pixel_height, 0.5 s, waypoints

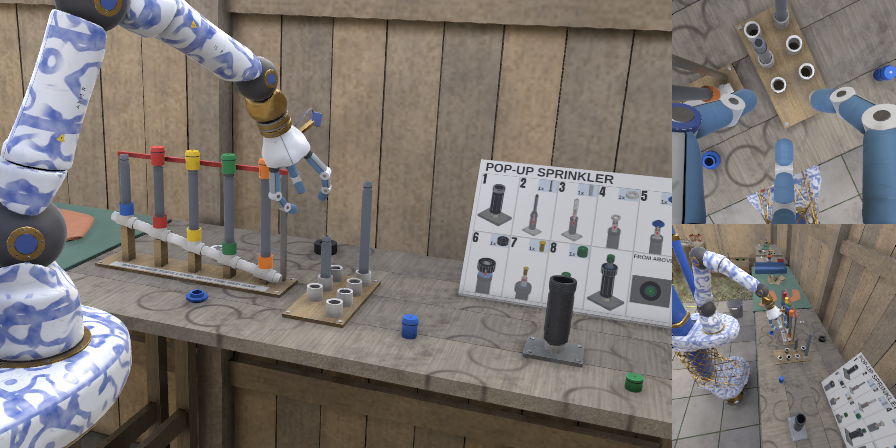R -48 349 1356, 33 89 32, 29 23 -93, 52, tips 0 -34 147, 29 17 147, -29 17 147. Base. Camera 581, 1 28 96, 100 -3 0

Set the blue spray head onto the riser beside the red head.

R352236171501522499501t500499500i500500500m500500500 B500500500
